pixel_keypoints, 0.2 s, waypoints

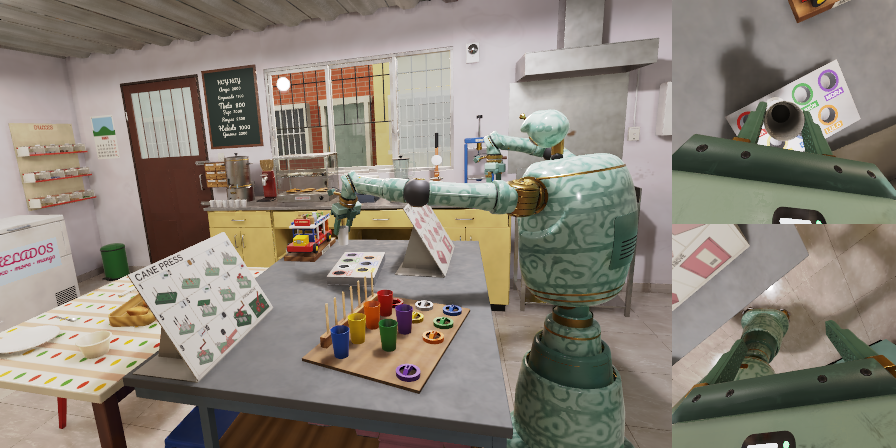R 699 -152 1804, 7 98 21, 62 -21 76, 110. L 24 24 1606, -15 84 52, 80 -20 56, 47. Base. Camera 1413, -7 -97 -21

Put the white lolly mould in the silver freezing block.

R656407500 L511486506511522504500526508 B500500500
